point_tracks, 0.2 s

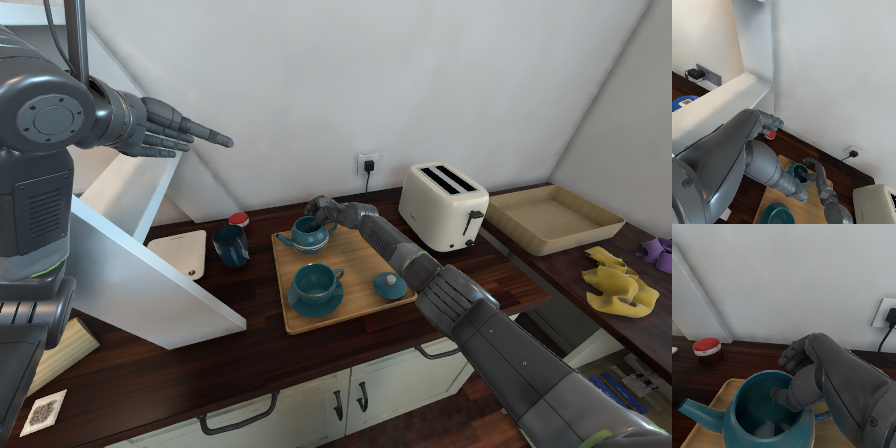R -87 -16 808, -66 48 58, -9 -82 56, 35, tips 15 21 124, 21 72 125, 4 71 125, -13 73 121, -27 74 110. L -207 -139 400, 55 4 83, 78 32 -54, 96, tips 15 12 123, 21 -106 124, 4 -106 125, -13 -107 122, -28 -104 102. Base. Head -4 38. Camera 561, 0 -78 -62
0: (332.3, 197.8, 0.739)
1: (307.9, 225.0, 0.793)
2: (307.3, 211.0, 0.824)
3: (0.015, 0.021, 0.124)
4: (0.021, 0.072, 0.125)
5: (0.004, 0.071, 0.125)
6: (-0.013, 0.073, 0.121)
7: (-0.027, 0.074, 0.110)
10: (103.5, 102.0, 0.300)
11: (223.6, 140.4, 0.369)
12: (186.3, 130.6, 0.431)
13: (0.015, 0.012, 0.123)
14: (0.021, -0.106, 0.124)
15: (0.004, -0.106, 0.125)
16: (-0.013, -0.107, 0.122)
17: (-0.028, -0.104, 0.102)
base: (0.000, 0.000, 0.000)
head: (-0.070, 0.664)

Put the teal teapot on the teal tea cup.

0: (332.2, 197.8, 0.739)
1: (307.8, 223.9, 0.795)
2: (307.3, 212.0, 0.821)
3: (0.015, 0.025, 0.124)
4: (0.021, 0.067, 0.125)
5: (0.004, 0.067, 0.125)
6: (-0.013, 0.068, 0.121)
7: (-0.027, 0.071, 0.110)
10: (103.5, 102.1, 0.300)
11: (223.6, 140.4, 0.369)
12: (186.2, 130.6, 0.431)
